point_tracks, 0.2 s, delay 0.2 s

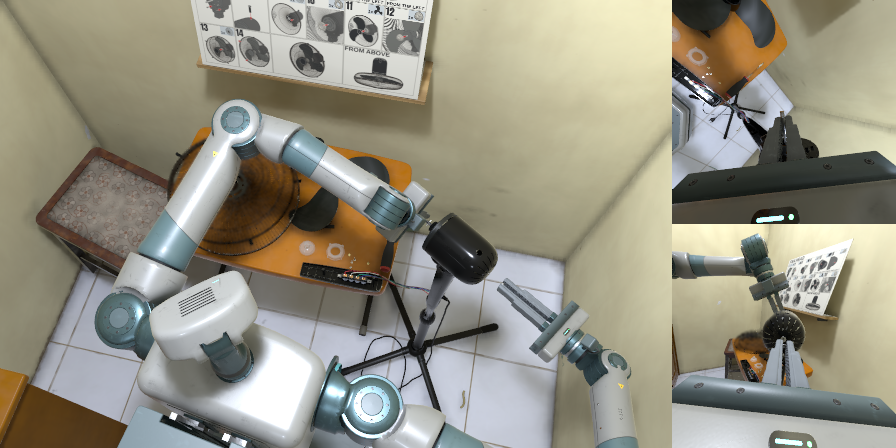R 369 137 1333, -70 -63 35, 71 -64 28, 7. L 199 -17 1420, 39 6 92, 60 -77 -20, 7. Base. Camera 2259, -3 -44 -90
0: (550.0, 323.9, 1.291)
1: (500.8, 290.3, 1.329)
2: (508.6, 282.1, 1.336)
10: (406.2, 212.0, 1.310)
11: (424.4, 211.2, 1.418)
12: (417.0, 220.3, 1.423)
base: (0.000, 0.000, 0.000)

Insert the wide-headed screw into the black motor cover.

0: (541.0, 318.3, 1.294)
1: (492.9, 284.3, 1.334)
2: (500.2, 276.9, 1.341)
10: (406.6, 212.2, 1.310)
11: (424.0, 212.6, 1.418)
12: (418.4, 219.4, 1.422)
base: (0.000, 0.000, 0.001)
